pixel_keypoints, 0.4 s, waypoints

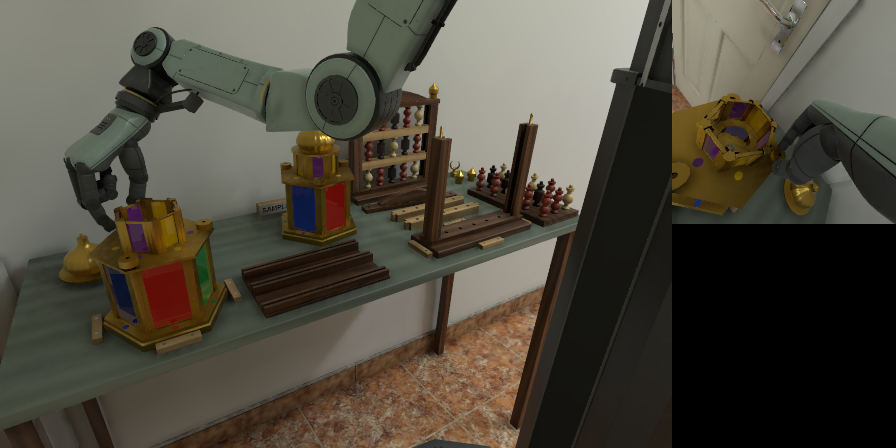R -345 -12 649, -1 91 42, -66 31 -68, 9, tips 18 36 149, 22 74 151, 8 54 84, -13 50 75. Base. Camera 423, -1 -90 -43

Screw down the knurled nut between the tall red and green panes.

R266376498296483502273493495t498495500i503505500m500500500r500500500 B500500500
